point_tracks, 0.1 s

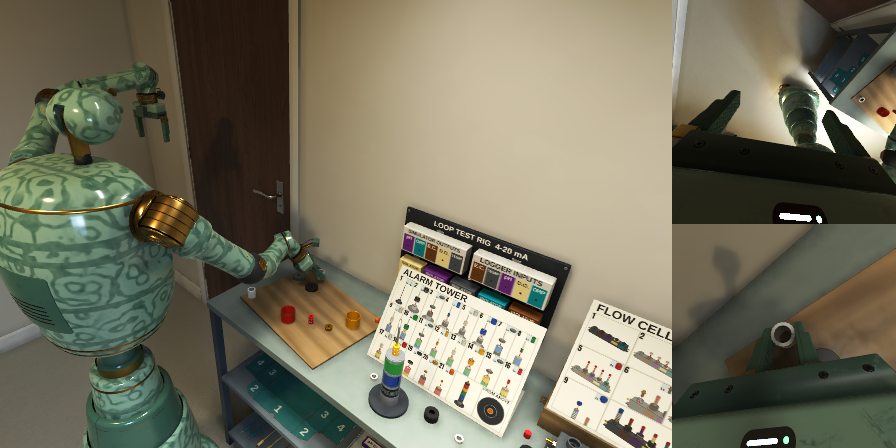R -59 190 1564, 60 59 55, 32 45 -83, 27. L -668 -322 1488, -5 88 47, 91 23 -34, 110. Base. Camera 943, 4 -88 -46
0: (299.6, 255.3, 1.499)
1: (317.9, 269.0, 1.584)
2: (321.4, 275.7, 1.544)
10: (147.3, 101.7, 1.432)
11: (166.6, 137.9, 1.466)
12: (139.6, 132.5, 1.510)
base: (0.000, 0.000, 0.000)

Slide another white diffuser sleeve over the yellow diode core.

0: (300.3, 245.7, 1.473)
1: (319.0, 260.3, 1.557)
2: (322.4, 266.5, 1.520)
10: (147.2, 101.7, 1.431)
11: (166.5, 137.9, 1.465)
12: (139.5, 132.5, 1.509)
